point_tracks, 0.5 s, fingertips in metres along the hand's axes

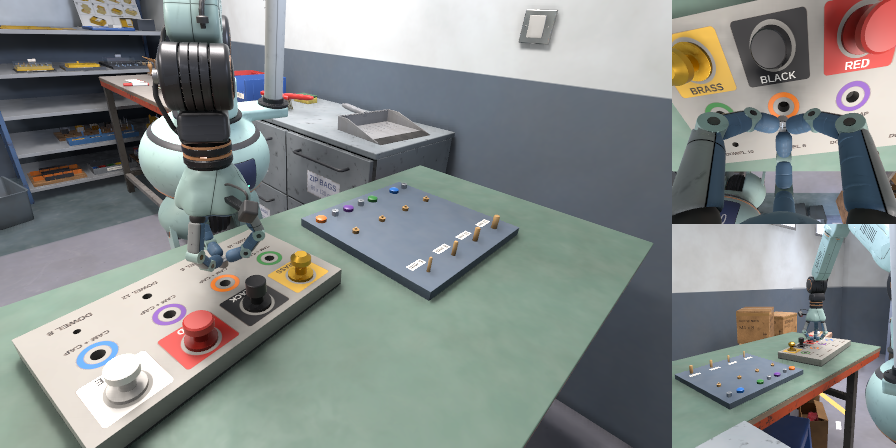R -166 54 547, -4 88 47, -97 7 -21, 9, tips 0 -14 132, 10 6 132, -11 6 132. Base. Camera 383, 4 -88 -47
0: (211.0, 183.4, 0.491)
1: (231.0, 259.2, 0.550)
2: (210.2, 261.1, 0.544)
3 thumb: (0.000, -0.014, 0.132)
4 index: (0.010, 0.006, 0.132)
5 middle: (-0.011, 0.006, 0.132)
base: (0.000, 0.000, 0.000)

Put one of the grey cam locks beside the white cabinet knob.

0: (115.2, 223.6, 0.406)
1: (146.5, 308.7, 0.465)
2: (128.8, 310.7, 0.460)
3 thumb: (0.000, -0.008, 0.128)
4 index: (0.000, 0.000, 0.125)
5 middle: (-0.002, -0.001, 0.125)
